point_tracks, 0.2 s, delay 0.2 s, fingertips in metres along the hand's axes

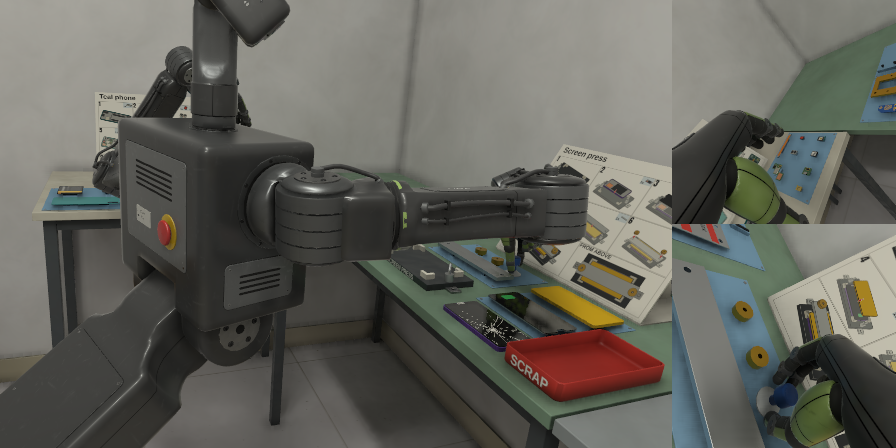R 383 84 1157, 9 95 31, 47 -32 82, 28, tips 15 25 124, 24 68 125, 6 67 125, -10 40 66, -21 39 60. L -251 -226 1315, 6 82 57, -42 54 -73, 96, tips 15 12 123, 21 -106 124, 4 -106 125, -13 -107 122, -28 -104 102. Base. Camera 403, 8 -96 -28
0: (513.4, 208.7, 1.120)
1: (510.3, 265.9, 1.138)
2: (514.7, 257.6, 1.177)
3 thumb: (0.015, 0.025, 0.124)
4 index: (0.024, 0.068, 0.125)
5 middle: (0.006, 0.067, 0.125)
6 ring: (-0.010, 0.040, 0.066)
7 little: (-0.021, 0.039, 0.060)
10: (224.1, 83.3, 1.247)
11: (219.0, 140.7, 1.272)
12: (245.4, 121.3, 1.357)
13 thumb: (0.015, 0.012, 0.123)
14 index: (0.021, -0.106, 0.124)
15 middle: (0.004, -0.106, 0.125)
16 ring: (-0.013, -0.107, 0.122)
17 little: (-0.028, -0.104, 0.102)
base: (0.000, 0.000, 0.000)

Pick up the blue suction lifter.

0: (512.9, 211.3, 1.121)
1: (510.3, 267.4, 1.144)
2: (513.7, 260.9, 1.174)
3 thumb: (0.015, 0.031, 0.123)
4 index: (0.023, 0.065, 0.125)
5 middle: (0.006, 0.063, 0.124)
6 ring: (-0.010, 0.040, 0.065)
7 little: (-0.021, 0.039, 0.059)
10: (224.1, 83.1, 1.246)
11: (219.0, 140.6, 1.272)
12: (245.4, 121.1, 1.357)
